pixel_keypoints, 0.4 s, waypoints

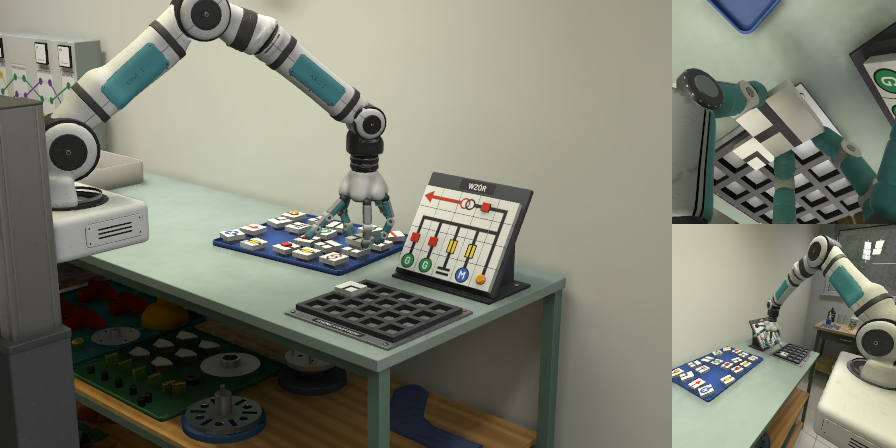R 56 27 2142, -2 95 31, 69 23 -68, 49, tips 0 -34 147, 118 -38 124, 19 26 146, -18 26 146, -118 -38 124. Base. Camera 1574, -1 -96 -27

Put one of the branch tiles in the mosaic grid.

R535470447522549447542560451t500508497i500500500m498495499r502495499l500500500 B500500500
